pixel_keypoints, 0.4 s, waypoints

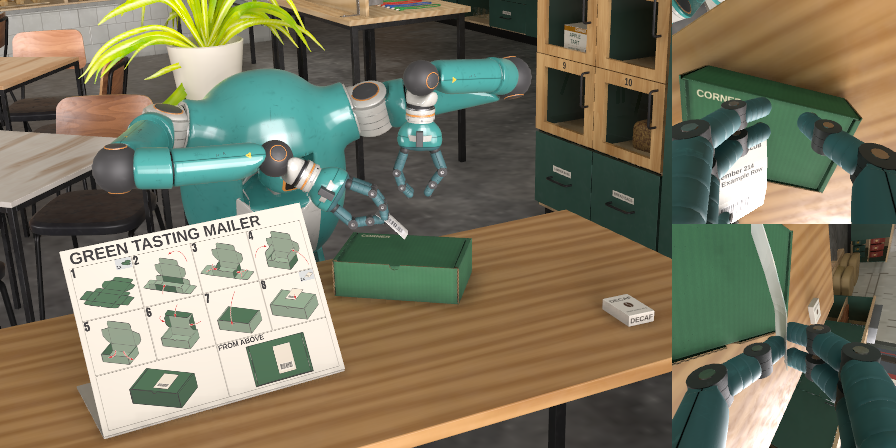R 86 -16 1973, 87 47 11, 48 -81 -33, 0, tips 0 -6 144, 12 7 146, -12 6 146. L 173 -73 2101, 1 94 33, 100 3 -9, 21, tips 0 20 145, 12 -18 147, -12 -18 147. Base. Camera 1608, -5 -94 -34

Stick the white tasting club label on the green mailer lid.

R506439507556489505561477505t500508496i500493497m500492497 L575366500588448500565446504t500500500i500500500m500500500 B500500500
